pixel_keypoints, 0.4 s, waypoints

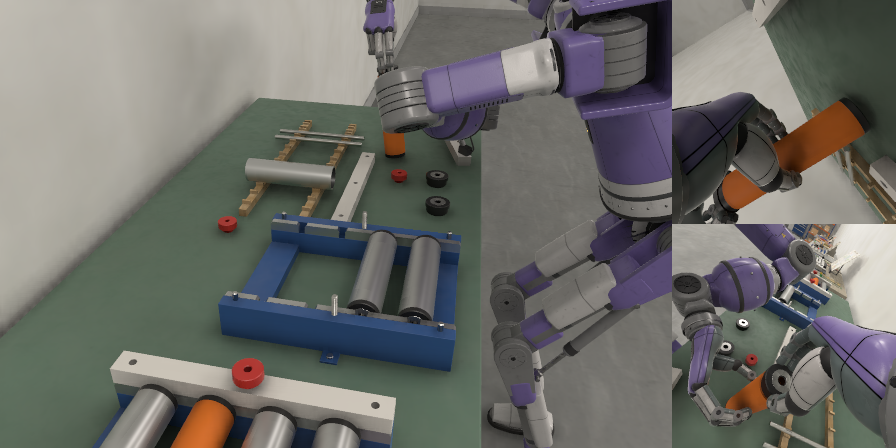R 115 -352 1249, 12 90 43, -22 44 -87, 40, tips 15 19 124, 24 73 125, 6 74 125, -10 43 56. L 134 -253 1296, -97 2 26, -22 41 -88, 42, tips 15 -18 125, 21 -74 125, 4 -74 125, -12 -74 121. Base. Camera 1345, 1 -86 -51

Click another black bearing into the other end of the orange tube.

R546183503552265498550271508t502521496i499491498m500489497r500500500 L610328500556338505559331495t499476495i500513497m500506499r500503499 B500500500
